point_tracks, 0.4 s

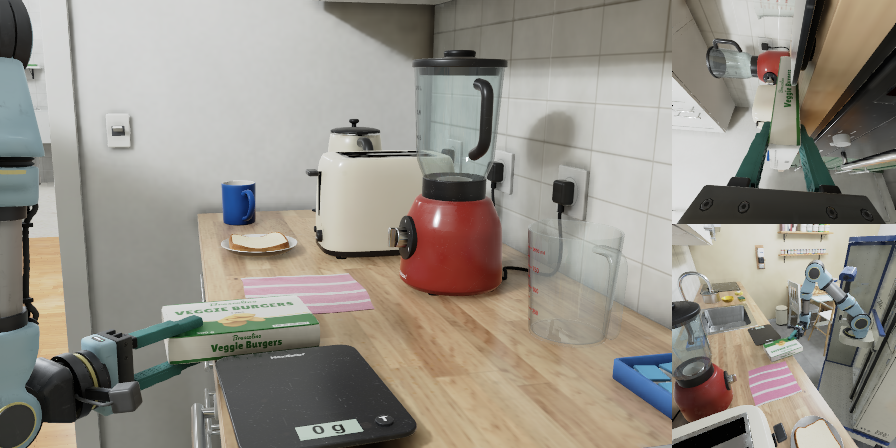R -178 144 831, 61 -16 78, -1 98 21, 35. Camera 338, 1 -98 -21
0: (105.7, 371.6, 0.737)
1: (190.1, 318.5, 0.825)
2: (191.6, 360.8, 0.836)

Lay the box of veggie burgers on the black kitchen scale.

0: (106.1, 340.1, 0.731)
1: (191.0, 291.4, 0.819)
2: (192.6, 329.7, 0.829)
